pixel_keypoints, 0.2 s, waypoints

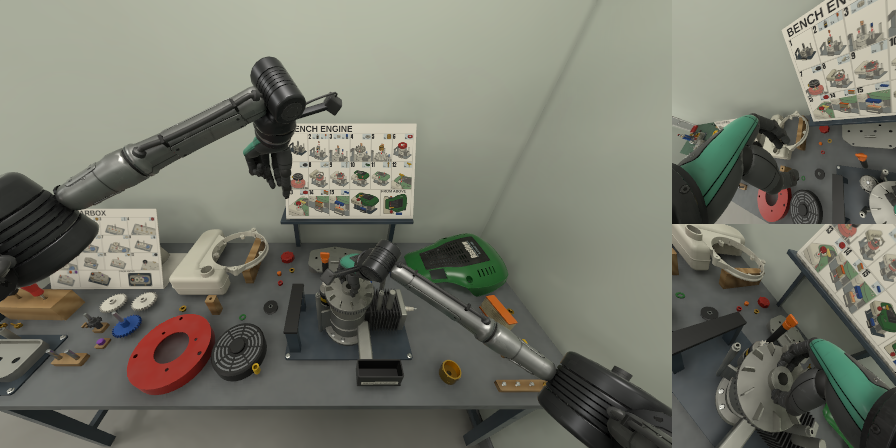R 37 173 615, 1 81 59, -34 -55 76, 32, tips 15 26 124, 24 73 125, 6 75 125, -10 42 56, -22 41 51. L -123 -83 498, 0 80 61, 56 50 -66, 41, tips 15 -19 124, 24 -75 125, 6 -75 125, -10 -40 66, -22 -39 59. Base. Head 0 35. Camera 701, 0 -80 -59

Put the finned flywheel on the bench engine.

R514547502515601512510586493t506545477i497476493m499475490r500499500l500500500 L435359498451453494438435503t500500500i500500500m500500500r500500500l500500500 B500500500 E500500
